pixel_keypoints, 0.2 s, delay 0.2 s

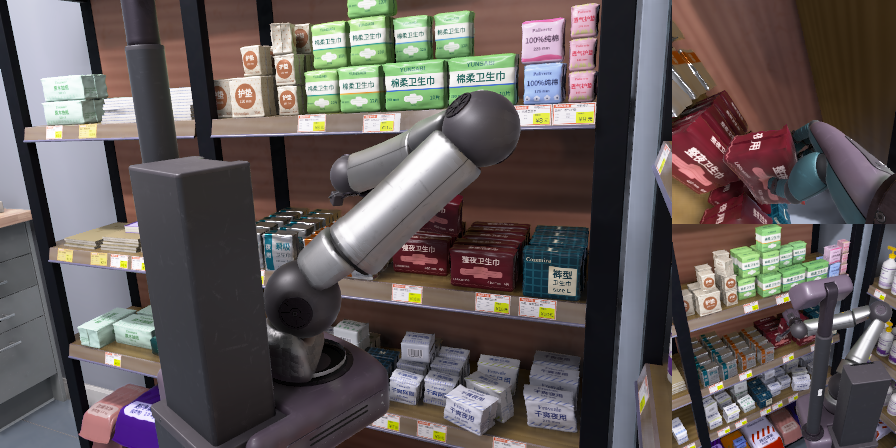R 202 -44 1172, 73 60 33, 30 -72 63, 31, tips 16 20 125, 21 66 126, 4 66 126, -13 62 122, -27 61 109. Base. Camera 1330, -7 -97 -25

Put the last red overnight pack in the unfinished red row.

R532448499568508504572491496t499506499i500498499m500498500r500498499l500500500 B500500500
